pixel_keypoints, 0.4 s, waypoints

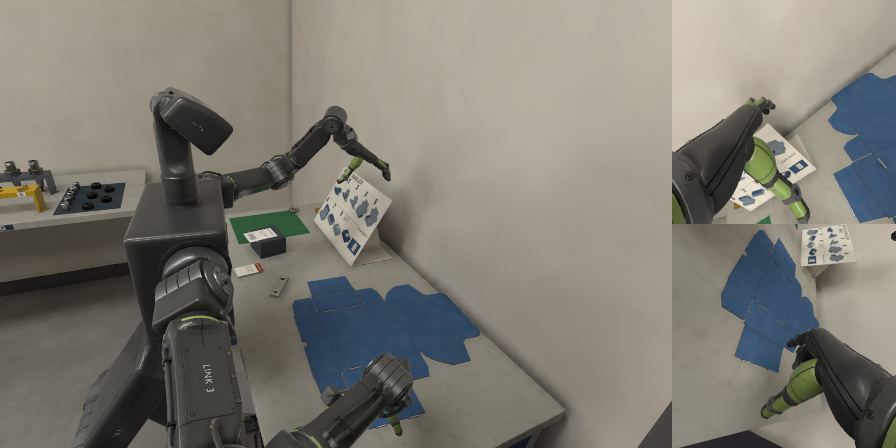R 117 370 735, 29 85 44, -5 -45 89, 72, tips 15 -12 123, 15 105 124, 6 44 75, -10 40 66, -21 39 60. L 89 -129 1128, -6 89 45, -95 10 -30, 96, tips 15 36 106, 21 -130 107, 4 -130 108, -13 -131 105, -30 -123 86. Base. Camera 1569, 5 -89 -45

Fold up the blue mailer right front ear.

R528707499529800499526741500t500500500i500500500m500500500r500500500l501500500 L530383500510440500543437500t499500501i500500500m500500500r500500500l500499498 B500500500
